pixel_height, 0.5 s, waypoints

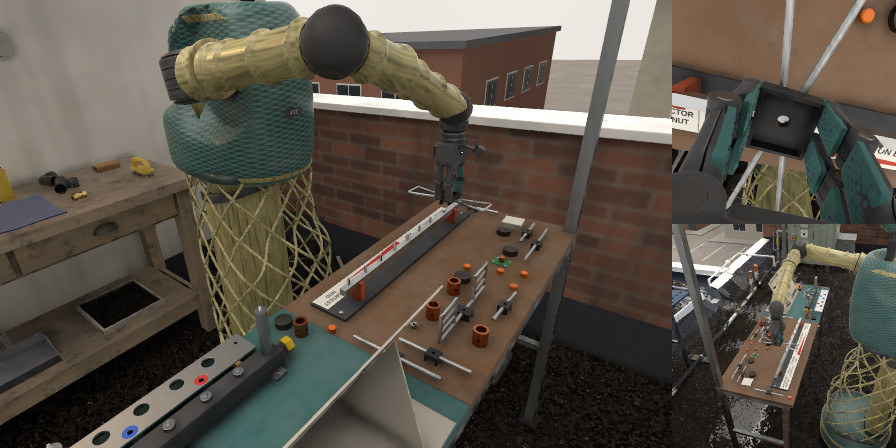R 297 444 1087, 0 100 -1, -68 -1 -73, 46. Base. Camera 616, -2 44 90, 100 5 0

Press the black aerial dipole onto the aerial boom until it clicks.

R451196147501502499490 B500500500
